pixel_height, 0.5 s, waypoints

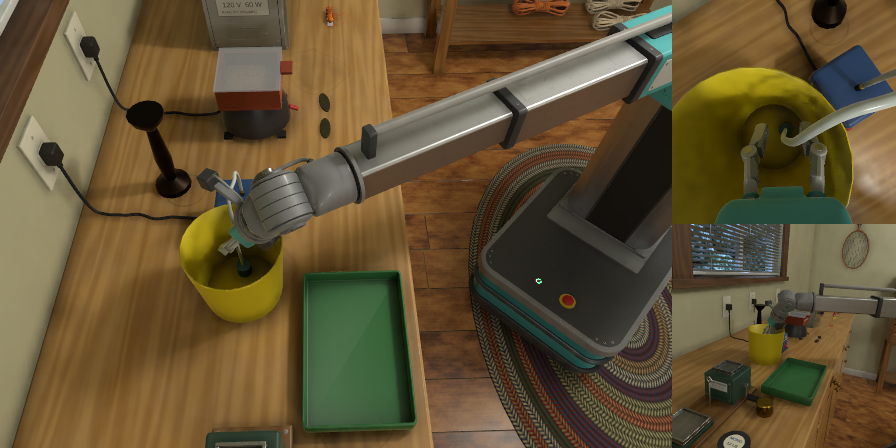R -168 729 468, -49 84 25, 47 1 88, 35. Camera 839, 0 83 56, 100 0 0

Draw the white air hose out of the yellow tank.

R232237111500500500465
